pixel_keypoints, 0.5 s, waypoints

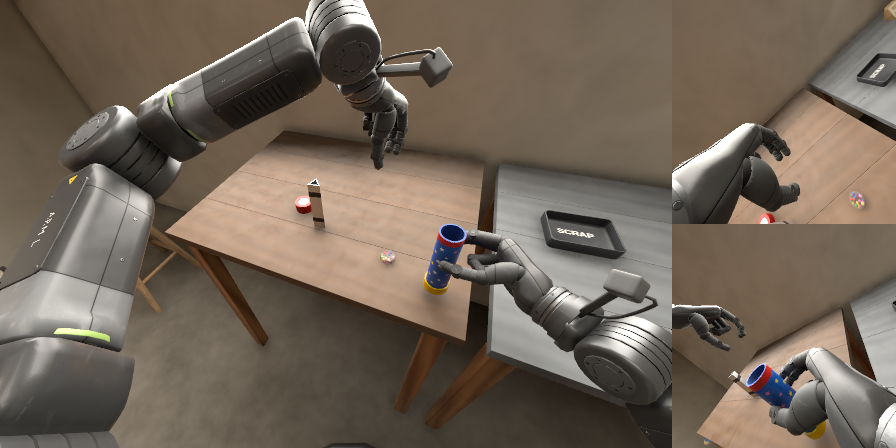R 188 49 443, -88 -8 47, 39 -69 61, 33, tips 15 22 124, 23 70 125, 6 70 125, -10 43 56, -22 42 51. L 90 -126 481, 7 70 71, -55 62 -56, 40, tips 15 -19 125, 23 -74 126, 6 -75 125, -10 -40 66, -21 -39 59. Base. Head 23 36. Camera 482, -7 -70 -71

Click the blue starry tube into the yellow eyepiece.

R694576537607572541610546521t501515496i499493499m500493498r500500500l500500500 L483304620484412594494386605t500500500i500500500m500500500r500500499l500500500 B500500500
